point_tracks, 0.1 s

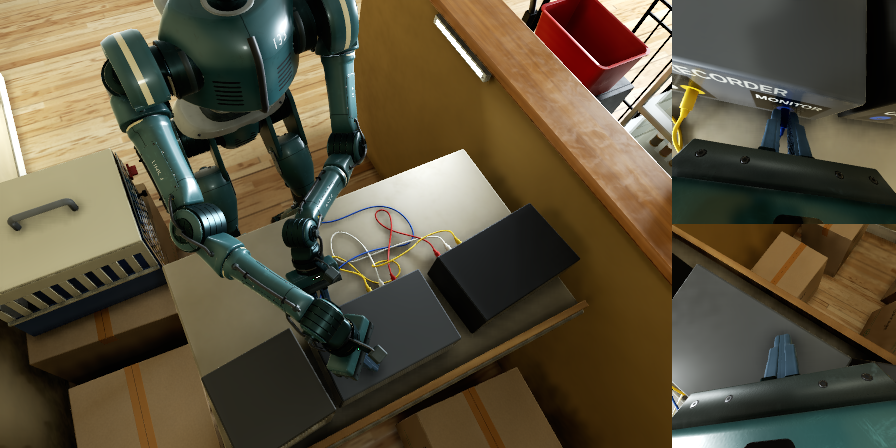R 73 286 960, 47 57 67, -32 82 -47, 0. L -27 200 1085, 24 87 43, -89 37 -26, 11. Base. Camera 1834, 6 -47 -88
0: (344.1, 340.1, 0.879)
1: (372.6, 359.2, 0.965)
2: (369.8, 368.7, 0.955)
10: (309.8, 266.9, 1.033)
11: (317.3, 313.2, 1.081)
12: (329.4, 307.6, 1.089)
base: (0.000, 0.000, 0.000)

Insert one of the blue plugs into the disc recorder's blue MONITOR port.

0: (344.0, 341.4, 0.887)
1: (371.6, 359.7, 0.974)
2: (368.8, 369.2, 0.964)
10: (312.2, 270.1, 1.030)
11: (322.1, 316.2, 1.076)
12: (330.0, 312.4, 1.082)
